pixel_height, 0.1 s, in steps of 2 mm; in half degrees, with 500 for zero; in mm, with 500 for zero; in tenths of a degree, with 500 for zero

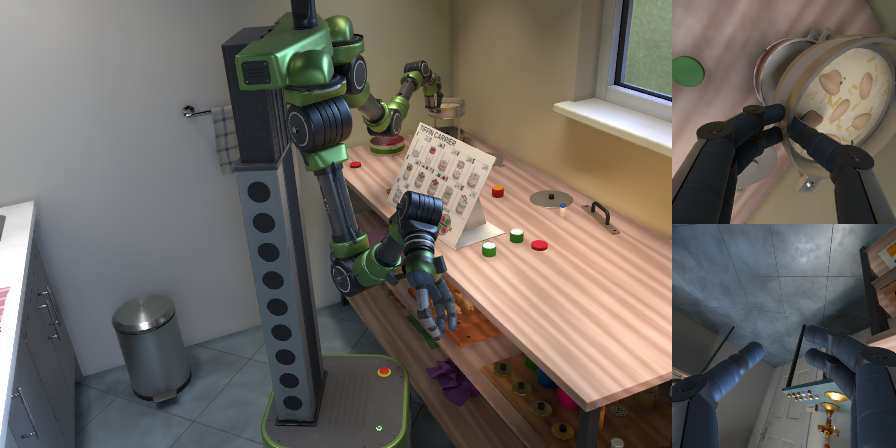R 132 747 994, 22 87 -45, 47 31 83, 36, tips 0 -27 145, 12 26 147, -12 26 147. L 339 801 2524, 21 95 24, 60 -32 73, 0, tips 0 7 144, 12 -7 146, -12 -6 146. Base. Camera 1762, -4 45 89, 100 9 0

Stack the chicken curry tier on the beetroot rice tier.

R440327507500500500501t500500500i500500500m500500500 L436111474501500499500t500463470i500530481m500531479 B500500500
